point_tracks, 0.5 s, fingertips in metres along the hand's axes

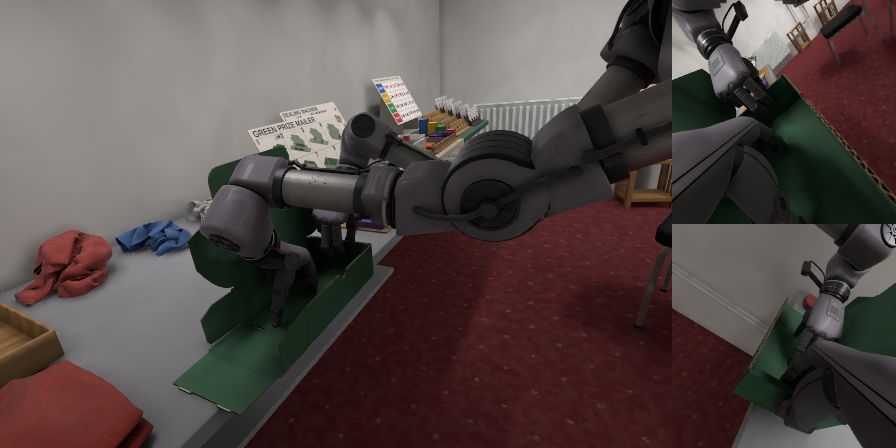R 19 55 763, 13 91 39, -60 38 -70, 4, tips 15 40 123, 21 58 123, 5 61 122, -12 43 56, -28 41 51. L -73 134 667, 2 90 43, -42 39 -82, 96, tips 15 11 123, 25 -98 126, 5 -107 125, -11 -40 66, -27 -38 59. Base. Camera 1150, -11 -93 -36
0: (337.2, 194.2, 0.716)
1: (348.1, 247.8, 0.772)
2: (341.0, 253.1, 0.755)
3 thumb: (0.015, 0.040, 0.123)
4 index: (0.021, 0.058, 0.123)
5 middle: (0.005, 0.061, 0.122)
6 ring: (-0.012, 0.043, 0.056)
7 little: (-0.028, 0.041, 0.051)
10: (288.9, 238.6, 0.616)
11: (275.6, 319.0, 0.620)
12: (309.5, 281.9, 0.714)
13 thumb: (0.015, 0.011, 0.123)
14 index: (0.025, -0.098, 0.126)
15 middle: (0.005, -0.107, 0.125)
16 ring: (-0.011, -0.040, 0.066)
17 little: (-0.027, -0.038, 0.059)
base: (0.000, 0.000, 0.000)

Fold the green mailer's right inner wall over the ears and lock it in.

0: (338.6, 203.7, 0.722)
1: (349.5, 256.6, 0.776)
2: (343.7, 261.1, 0.762)
3 thumb: (0.016, 0.049, 0.119)
4 index: (0.021, 0.057, 0.123)
5 middle: (0.005, 0.061, 0.124)
6 ring: (-0.012, 0.042, 0.056)
10: (292.7, 245.4, 0.618)
11: (281.1, 323.3, 0.625)
12: (311.0, 290.7, 0.710)
13 thumb: (0.016, 0.008, 0.124)
14 index: (0.025, -0.092, 0.127)
17 little: (-0.027, -0.037, 0.060)
